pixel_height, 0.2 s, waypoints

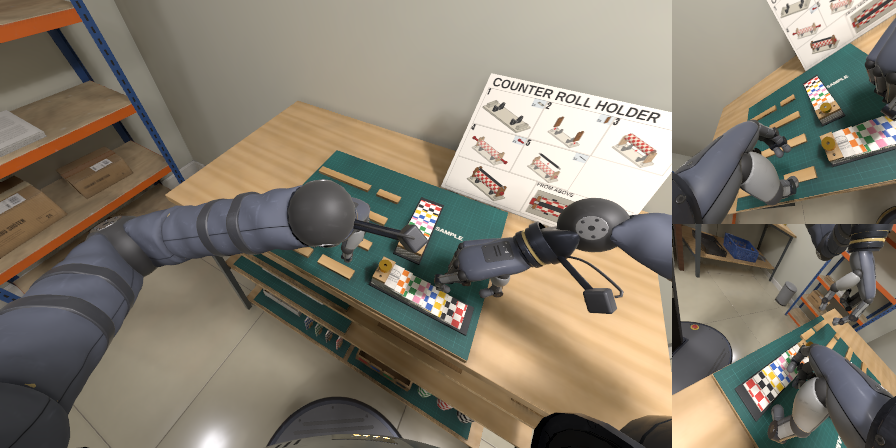R 238 483 223, -1 100 -4, -99 0 13, 34, tips 15 13 110, 15 80 111, 7 43 74, -10 40 66, -21 39 60. L 30 421 289, -1 100 -1, -31 -1 -95, 36, tips 15 -21 124, 23 -72 126, 7 -72 125, -10 -41 66, -22 -39 60. Base. Head -3 51. Camera 560, 0 78 63, 100 0 0

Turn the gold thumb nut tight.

R469297072503492499499m500500500r500500499l500500500 L375249124501504499499t500500500i501500499m500500500r500500500l500500500
